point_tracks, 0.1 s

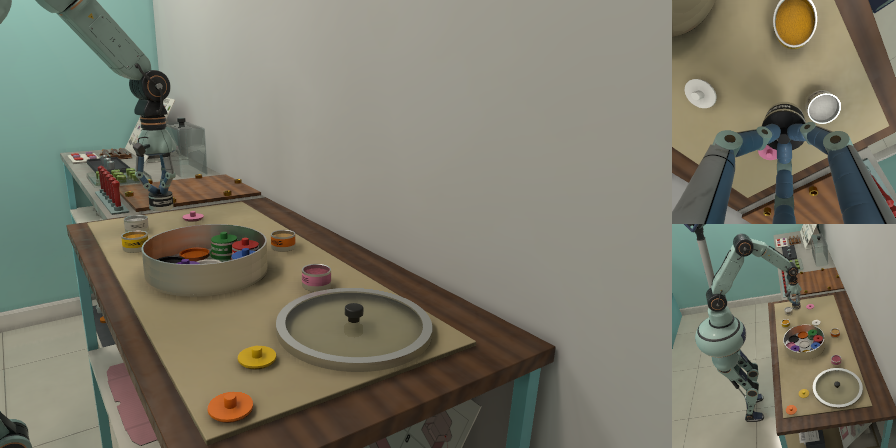R -445 -91 1328, -1 95 31, -81 -19 55, 10, tips 0 -13 146, 11 7 145, -11 7 145. Base. Camera 444, 1 -95 -30
0: (154.3, 139.5, 1.290)
1: (162.8, 187.9, 1.319)
2: (155.2, 186.1, 1.336)
3: (0.000, -0.013, 0.146)
4: (0.011, 0.007, 0.145)
5: (-0.011, 0.007, 0.145)
base: (0.000, 0.000, 0.000)

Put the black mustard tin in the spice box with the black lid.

0: (154.9, 141.4, 1.243)
1: (162.7, 191.2, 1.275)
2: (157.0, 190.1, 1.285)
3: (0.000, -0.002, 0.140)
4: (-0.003, -0.002, 0.137)
5: (0.003, -0.002, 0.137)
